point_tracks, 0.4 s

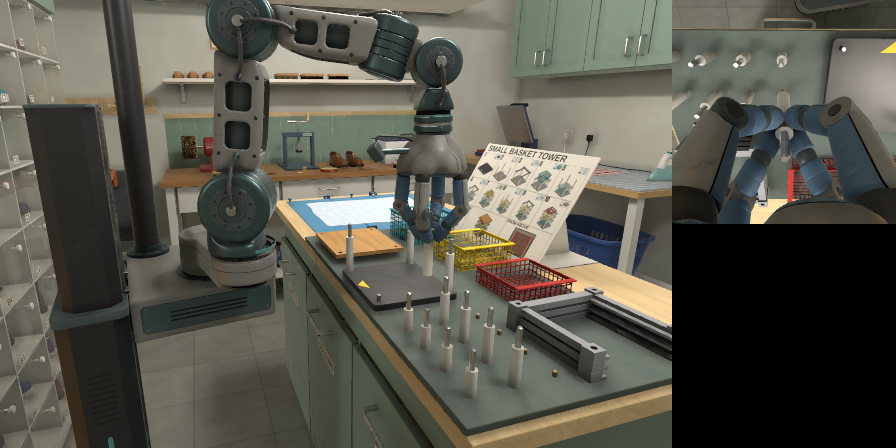R 154 12 731, 2 97 25, 46 -23 86, 9, tips 0 -14 157, 14 0 157, 0 15 158, -15 0 157. Base. Camera 391, -1 -96 -26
0: (430.6, 157.3, 0.701)
1: (425.4, 232.1, 0.719)
2: (430.4, 227.8, 0.744)
3: (0.000, -0.014, 0.157)
4: (0.014, 0.000, 0.157)
5: (0.000, 0.015, 0.158)
6: (-0.015, 0.000, 0.157)
base: (0.000, 0.000, 0.000)

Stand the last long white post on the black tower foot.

0: (389.2, 170.7, 0.763)
1: (386.2, 238.7, 0.784)
2: (390.2, 235.8, 0.802)
3: (0.000, 0.001, 0.149)
4: (-0.007, 0.000, 0.145)
5: (0.000, -0.009, 0.144)
6: (0.004, 0.000, 0.145)
